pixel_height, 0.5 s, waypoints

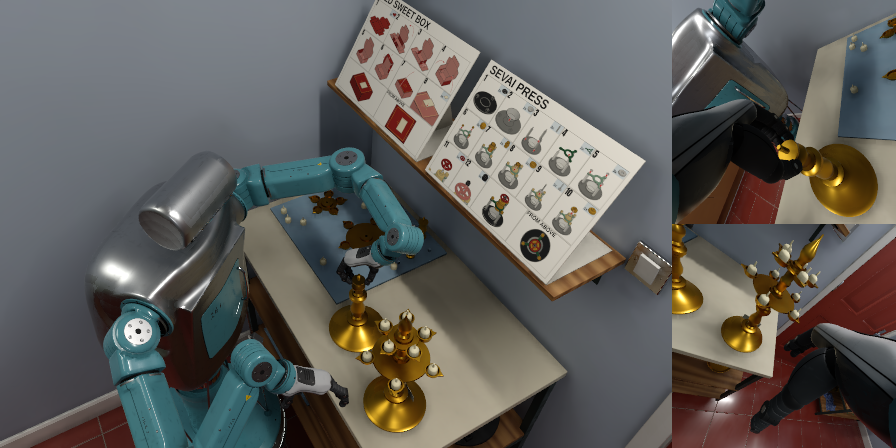R -54 1099 572, 0 100 0, 99 0 12, 96, tips 15 -12 123, 21 106 124, 4 106 125. L 51 1125 921, 0 100 0, 96 0 -27, 27, tips 16 -25 124, 24 -67 125, 6 -68 125. Base. Camera 1347, 0 71 71, 100 1 0

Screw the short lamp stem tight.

R313400248 L358278223500403500506t500502500i500498500m500497500 B500500500
